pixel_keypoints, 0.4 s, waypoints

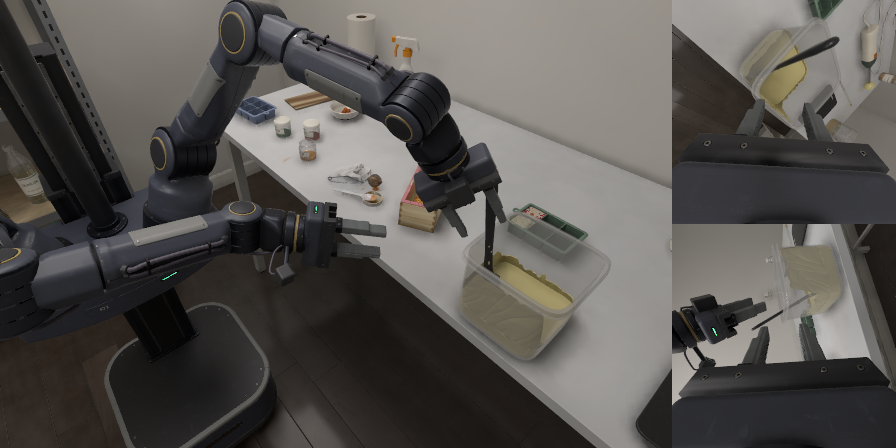R 67 30 669, 99 11 7, -13 72 68, 40. L 228 -4 629, 56 65 51, 82 -37 -42, 51. Camera 654, -3 -75 -66

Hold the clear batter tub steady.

R486515508 L608388519663464500620477524
